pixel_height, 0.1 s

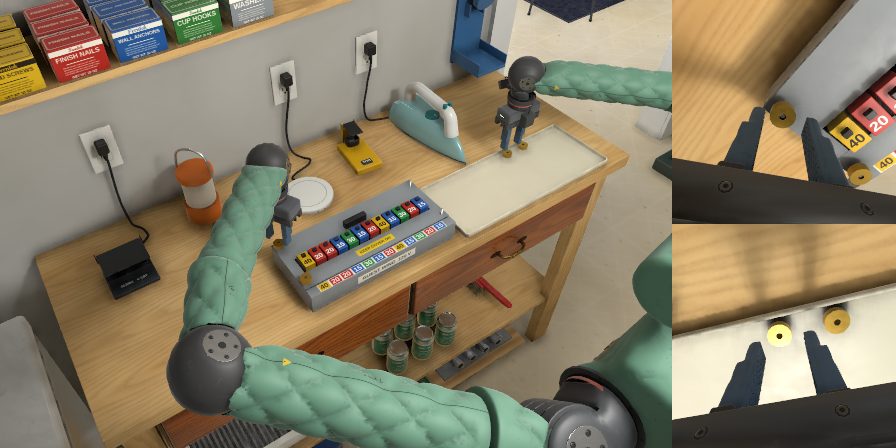R 441 1013 1274, 0 100 0, 85 0 53, 38. L -162 970 906, 0 100 0, 87 0 -49, 36. Base. Camera 1066, -2 72 70, 100 3 0

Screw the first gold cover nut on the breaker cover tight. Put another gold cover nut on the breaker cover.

R509141053 L277235096 B500500500
